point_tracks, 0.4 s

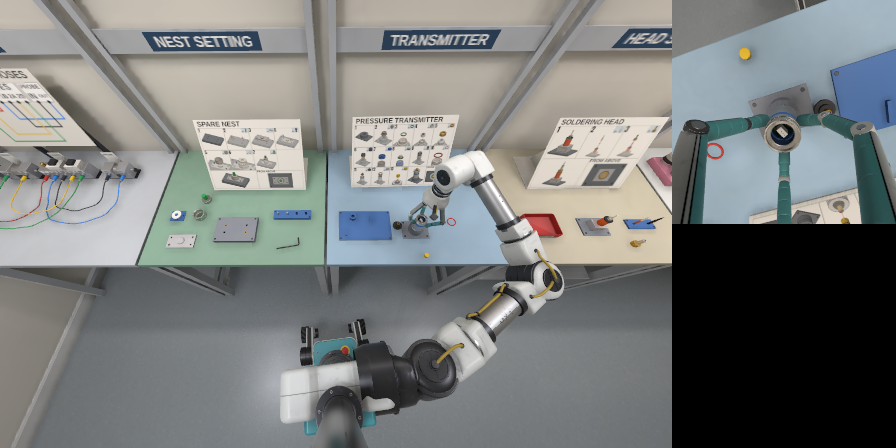R 331 -14 933, 1 45 89, -67 -66 33, 41, tips 0 -28 199, 22 12 199, -24 14 199. Base. Camera 1777, -1 -45 -90
0: (430.6, 203.2, 0.825)
1: (426.1, 224.5, 0.922)
2: (413.7, 214.2, 0.943)
3: (0.000, -0.028, 0.199)
4: (0.022, 0.012, 0.199)
5: (-0.024, 0.014, 0.199)
base: (0.000, 0.000, 0.000)

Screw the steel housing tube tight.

0: (430.9, 203.0, 0.824)
1: (428.5, 222.3, 0.925)
2: (411.6, 216.0, 0.938)
3: (0.000, -0.031, 0.199)
4: (0.025, 0.014, 0.199)
5: (-0.026, 0.016, 0.199)
